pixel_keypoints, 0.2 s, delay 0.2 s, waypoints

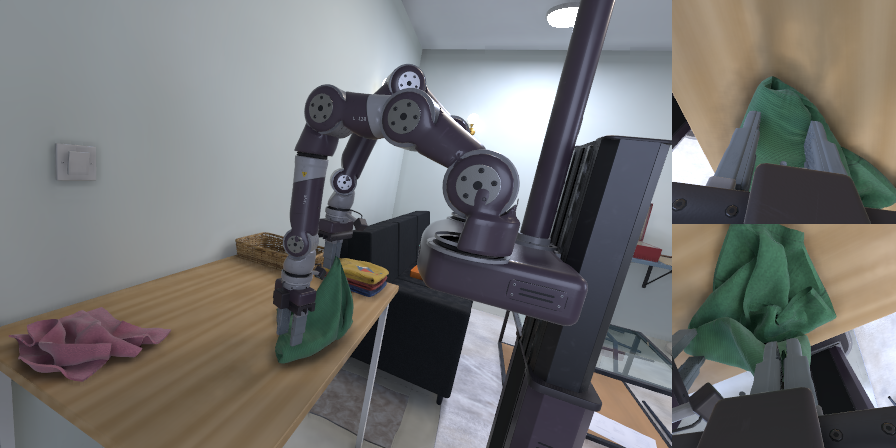R -15 107 873, -15 97 20, 62 -6 78, 7. L -108 253 746, -14 97 20, -69 -24 68, 42. Base. Camera 463, 14 -97 -19

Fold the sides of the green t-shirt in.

R500493500491559503496556496 L458589502444652502460671502 B500500500
